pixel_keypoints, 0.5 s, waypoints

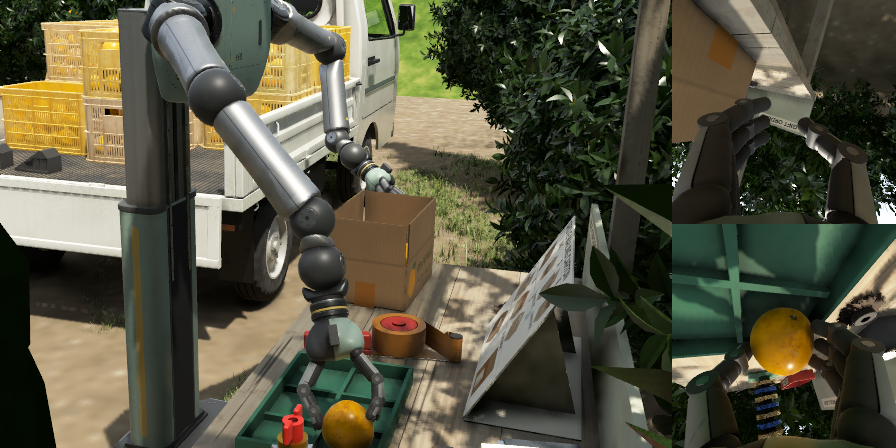R 16 291 1203, 17 95 -26, 99 -16 3, 70, tips 0 -45 145, 23 38 147, 0 43 147, -23 35 146. L 188 -47 2160, 59 64 -49, 63 2 77, 32, tips 0 25 144, 23 -23 146, 0 -24 147, -23 -24 146. Base. Camera 683, 3 -96 -28

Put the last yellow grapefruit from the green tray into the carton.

R498638492486759493533747492t500522497i500486498m500483498r500491499 L540433500573474502560473499t500500500i500500500m500501500r500499500 B500500500
